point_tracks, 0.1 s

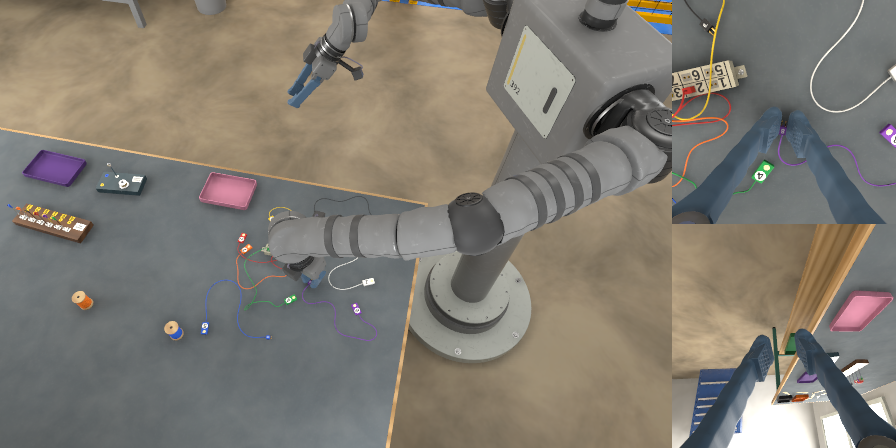R -108 -336 1224, -56 48 68, 6 84 -54, 24. L -58 129 1105, 11 42 90, 82 47 -32, 7. Camera 1016, -2 -55 -84
0: (318.5, 63.2, 1.143)
1: (294.1, 89.9, 1.236)
2: (294.3, 101.5, 1.212)
10: (301.7, 259.8, 0.997)
11: (315.2, 280.3, 1.100)
12: (306.1, 274.5, 1.109)

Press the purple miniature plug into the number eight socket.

10: (305.7, 257.9, 0.999)
11: (317.5, 276.2, 1.106)
12: (306.8, 272.9, 1.111)
